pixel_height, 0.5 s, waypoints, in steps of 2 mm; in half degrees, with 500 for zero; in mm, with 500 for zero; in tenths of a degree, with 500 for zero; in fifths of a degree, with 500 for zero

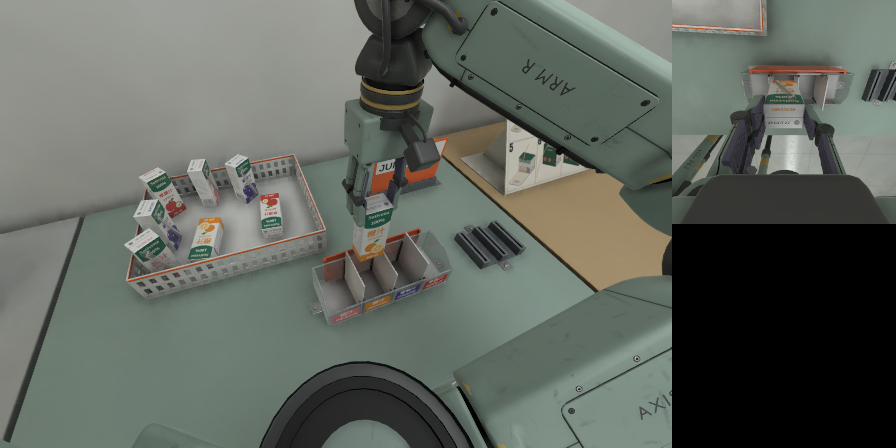R 57 274 289, 0 100 0, 93 0 36, 47. Base. Head 15 48. Camera 1323, 0 74 67, 100 0 0

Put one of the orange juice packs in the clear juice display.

R369235487500500500496 B500500500 E500499
